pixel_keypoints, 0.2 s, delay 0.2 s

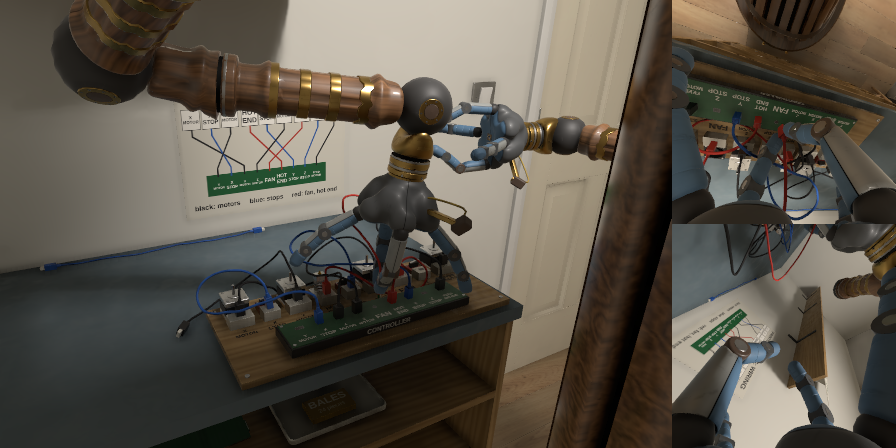R 211 -174 976, -99 5 -14, 1 -93 -37, 24, tips 0 -22 179, 146 0 157, 0 22 179, -146 0 157. L 72 92 780, -18 91 36, 2 37 -93, 5, tips 0 12 177, 140 0 160, 0 -12 178, -140 0 161. Base. Camera 451, 1 -93 -37

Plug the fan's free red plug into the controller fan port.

R656370500601386499602357502t500500499i500500500m500500500r500500500 L554480522539582524537574518t500470477m500544461r499500499 B500500500
